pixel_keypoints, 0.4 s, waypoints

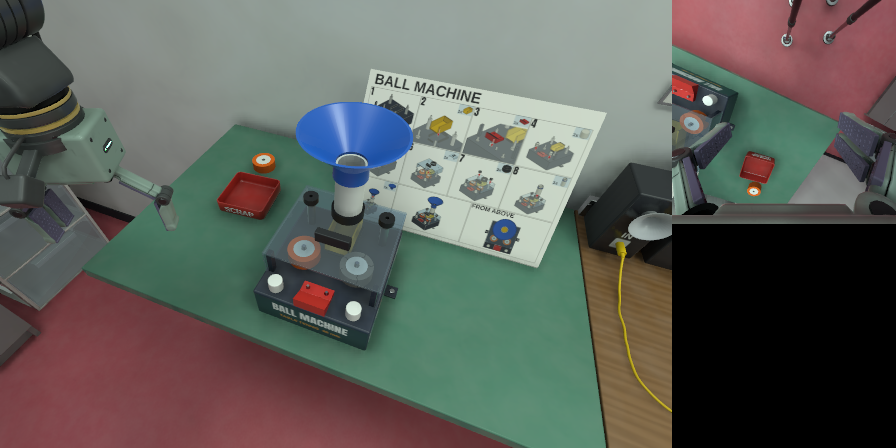R -270 4 419, -3 66 75, -100 4 -7, 120. Base. Camera 556, 3 -67 -75

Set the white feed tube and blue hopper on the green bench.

R231383504343501503226507502 B516453501
